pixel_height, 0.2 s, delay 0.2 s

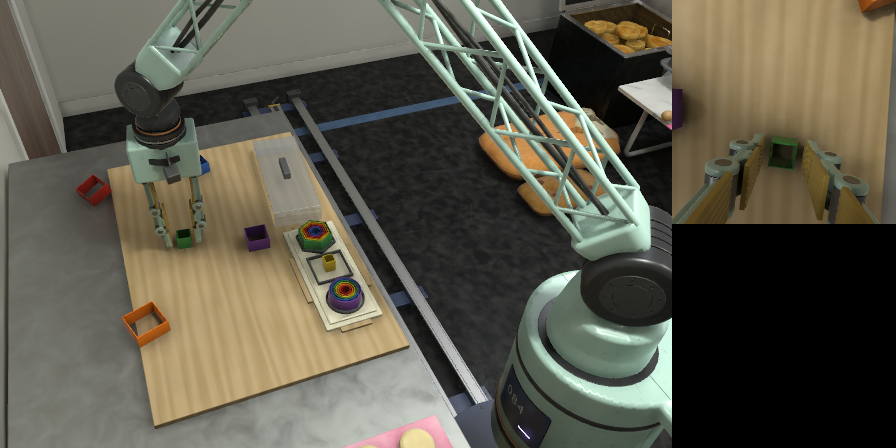R -302 876 911, 0 100 0, -97 0 -23, 44. Base. Camera 925, 1 68 73, 100 -1 0

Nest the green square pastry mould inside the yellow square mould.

R181230049500500500476 B500500500
